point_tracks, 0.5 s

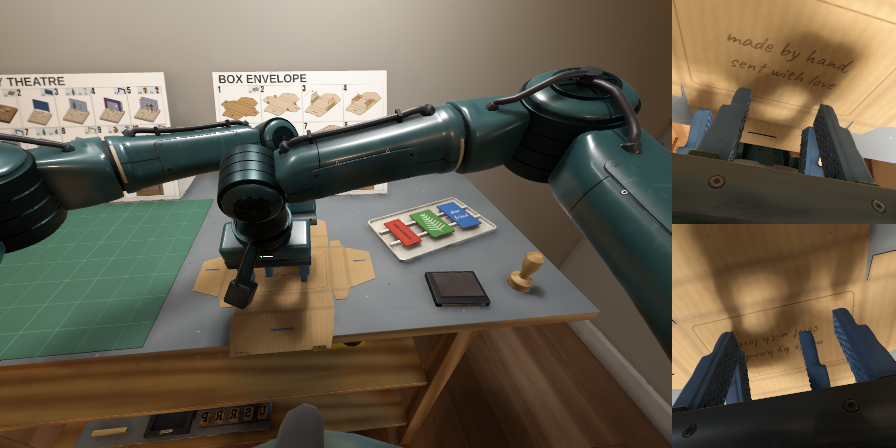R -95 84 434, -6 59 81, -99 4 -10, 74. L -83 74 459, 6 98 20, 99 -8 9, 51. Base. Head -6 38. Camera 372, 0 -79 -62
0: (265.1, 233.2, 0.337)
1: (305.7, 272.7, 0.439)
2: (246.8, 276.2, 0.429)
10: (279.4, 196.2, 0.435)
11: (307.5, 263.8, 0.462)
12: (266.0, 267.8, 0.456)
base: (0.000, 0.000, 0.000)
head: (-0.105, 0.664)

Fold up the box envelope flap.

0: (272.0, 239.6, 0.363)
1: (311.9, 273.5, 0.466)
2: (253.7, 278.0, 0.457)
10: (279.2, 180.8, 0.453)
11: (302.4, 244.3, 0.495)
12: (269.8, 246.8, 0.490)
